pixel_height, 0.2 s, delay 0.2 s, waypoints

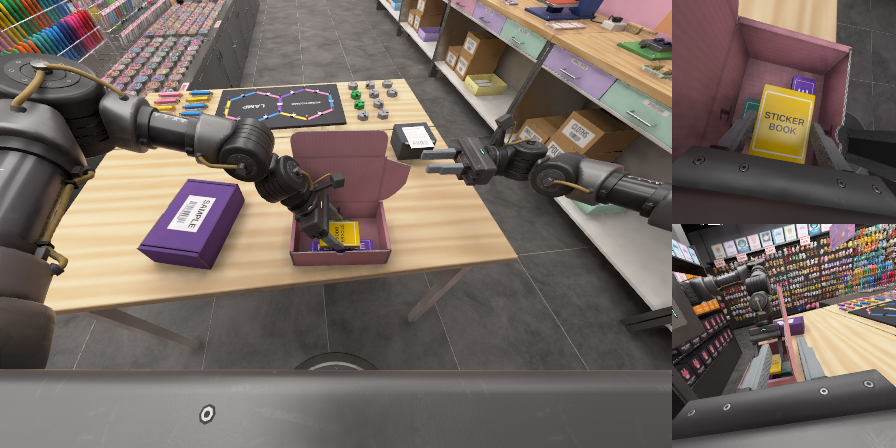R 210 351 427, -100 0 -3, -3 0 100, 36. L 4 495 337, 53 85 1, 2 0 -100, 74. Base. Head 0 54. Camera 551, 0 81 59, 100 0 0

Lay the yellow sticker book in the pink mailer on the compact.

R429161200500501500500 L336233041501498500508 B500500500 E499500
